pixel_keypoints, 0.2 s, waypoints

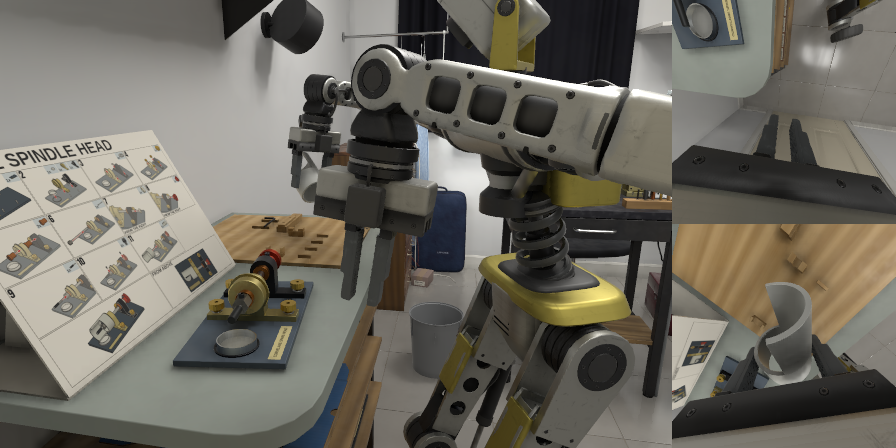R -60 -95 1121, -13 96 23, 79 -4 61, 67. L 27 68 508, -12 96 24, 93 20 -32, 17. Base. Camera 1229, -2 -97 -26

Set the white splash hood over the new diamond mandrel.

R479358499459437503486436497 L542427499542603501508591500 B500500525
